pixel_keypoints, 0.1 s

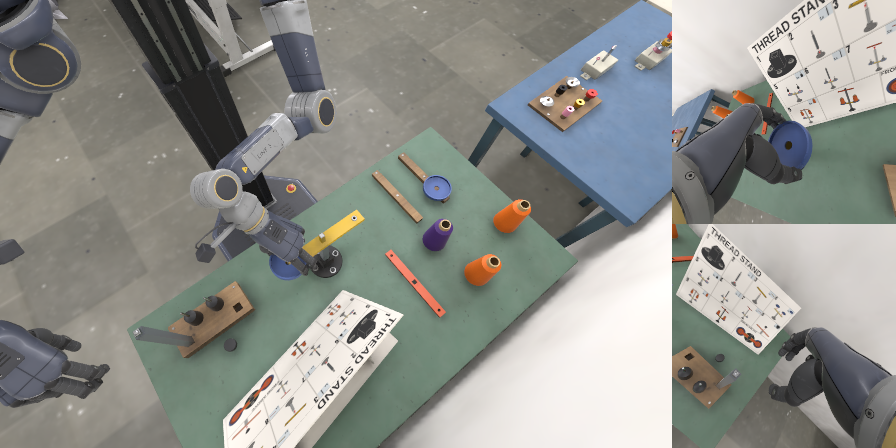R -390 211 510, 1 40 92, 78 56 -26, 48, tips 15 15 124, 24 78 125, 7 78 125, -10 40 66, -22 39 60. L -108 80 731, 1 40 91, -91 -38 18, 75, tips 15 -4 125, 23 -94 126, 6 -94 125, -10 -43 56, -22 -42 51. Base. Camera 900, -1 -40 -92

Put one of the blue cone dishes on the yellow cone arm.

R180698500t500501500i500500500m500499500r500500500l500500500 L442524504435541502467564505t502460494i499520500m500522497r500500500l501501501 B500500500
